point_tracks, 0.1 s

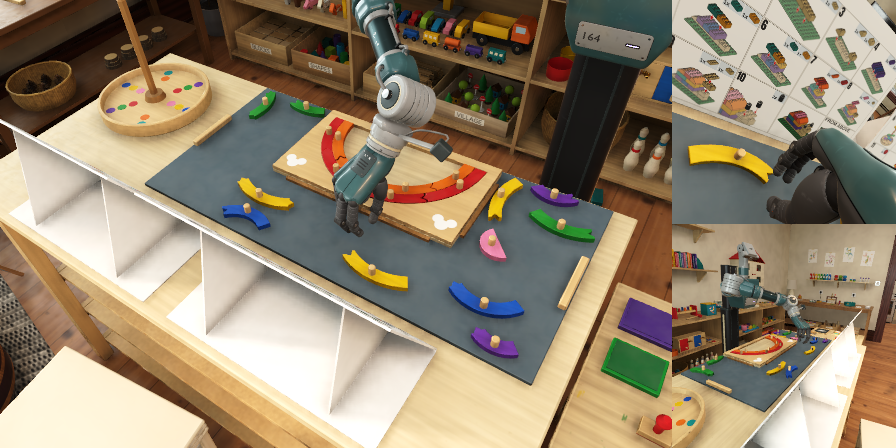R 50 -3 954, 7 68 73, -80 48 -37, 21, tips 15 28 125, 24 65 125, 7 65 125, -9 40 66, -22 39 59. Base. Camera 780, -6 -68 -73
0: (361.4, 170.2, 0.866)
1: (372.5, 215.9, 0.962)
2: (354.2, 227.1, 0.946)
3: (0.015, 0.028, 0.125)
4: (0.024, 0.065, 0.125)
5: (0.007, 0.065, 0.125)
6: (-0.009, 0.040, 0.066)
7: (-0.022, 0.039, 0.059)
base: (0.000, 0.000, 0.000)

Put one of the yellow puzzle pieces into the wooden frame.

0: (367.5, 194.6, 0.839)
1: (377.5, 239.1, 0.935)
2: (359.6, 251.6, 0.919)
7: (-0.021, 0.039, 0.059)
